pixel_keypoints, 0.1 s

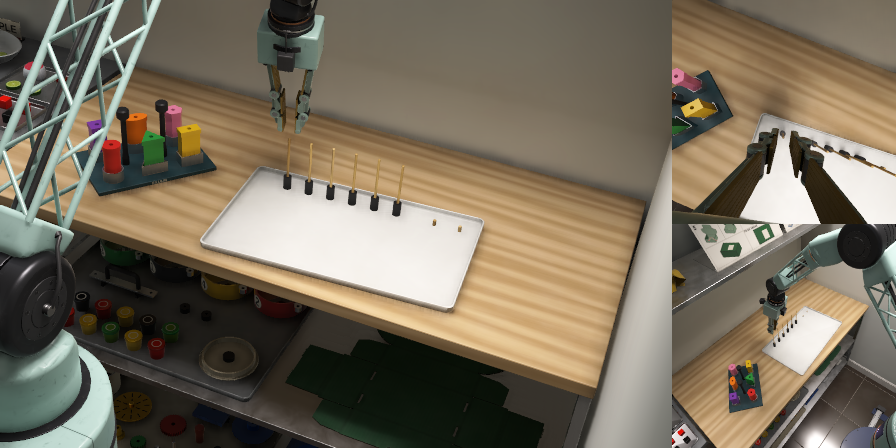R -96 -219 1972, -4 69 72, 99 14 -8, 24. Base. Camera 1987, 7 -82 -57

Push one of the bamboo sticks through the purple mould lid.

R454278502444345502464349502 B500500500
